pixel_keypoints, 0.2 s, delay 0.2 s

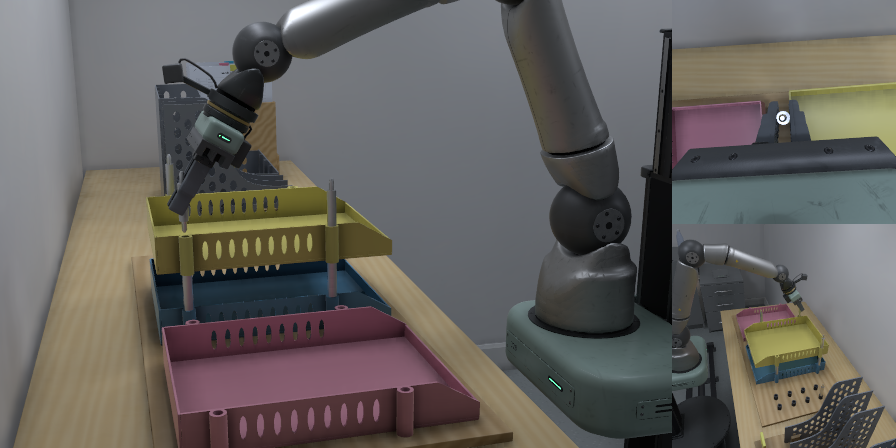R -205 -28 1134, -50 86 9, -26 -24 94, 12. Camera 468, -1 -97 -25

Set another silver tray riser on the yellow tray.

R388369505345490510344485500
